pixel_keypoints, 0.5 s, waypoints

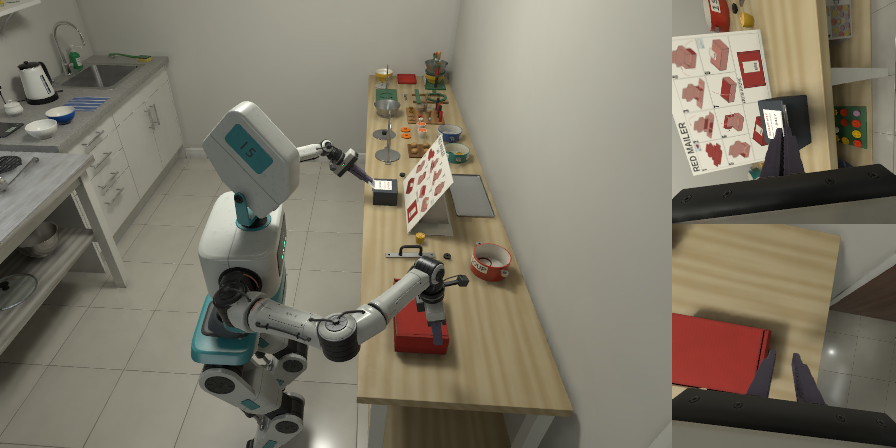R 290 319 1263, 21 78 58, -4 60 -80, 30. L 154 -200 2027, 79 53 32, -61 60 52, 3. Base. Camera 1166, 0 -80 -61

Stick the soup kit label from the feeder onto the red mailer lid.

R596622501598654501600674501 L511403491531426489532425493 B500500500
